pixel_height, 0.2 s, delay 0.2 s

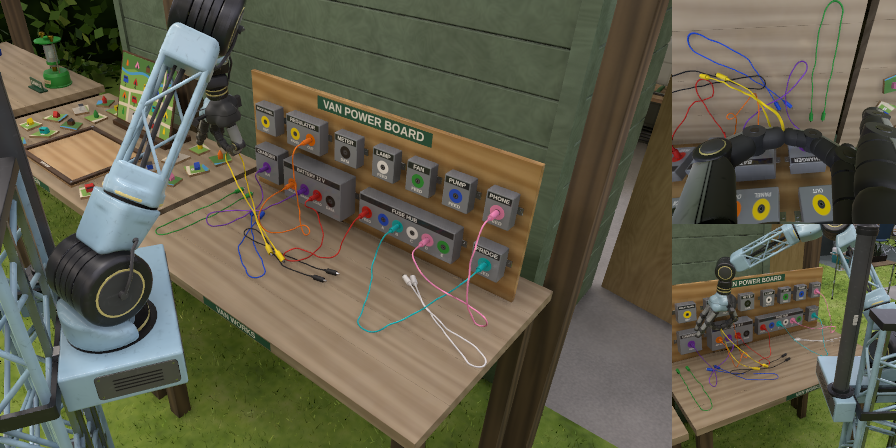R -301 724 1500, 6 99 13, -68 -6 73, 0, tips 0 -11 157, 30 108 170, 0 8 160, -30 95 176. Base. Camera 985, 0 54 84, 100 -1 0

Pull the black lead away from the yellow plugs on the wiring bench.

R234135322501500501501t500522484i500500500m500466472r500500500 B500500500
